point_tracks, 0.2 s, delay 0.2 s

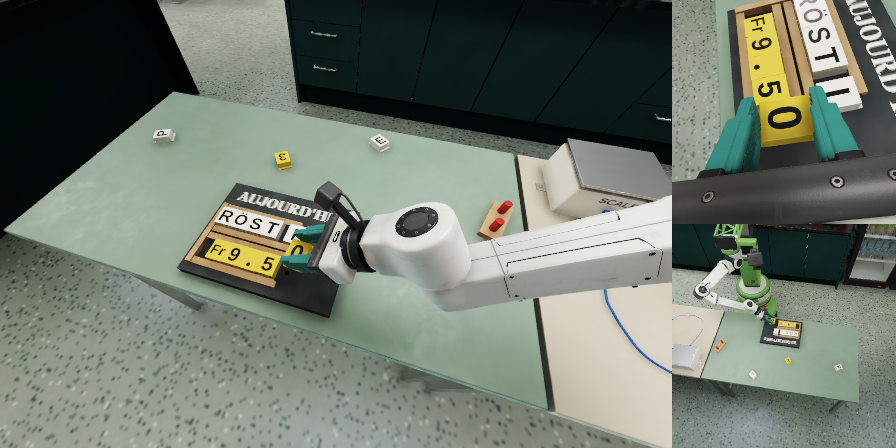R -66 42 425, -75 9 65, 35 -79 51, 43. Base. Head 10 56. Camera 485, 0 -55 -83
0: (352.3, 245.6, 0.346)
1: (287.9, 263.8, 0.409)
2: (303.6, 233.0, 0.441)
base: (0.000, 0.000, 0.000)
head: (0.179, 0.985)

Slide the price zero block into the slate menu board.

0: (345.5, 262.8, 0.374)
1: (286.8, 278.4, 0.435)
2: (298.2, 252.1, 0.464)
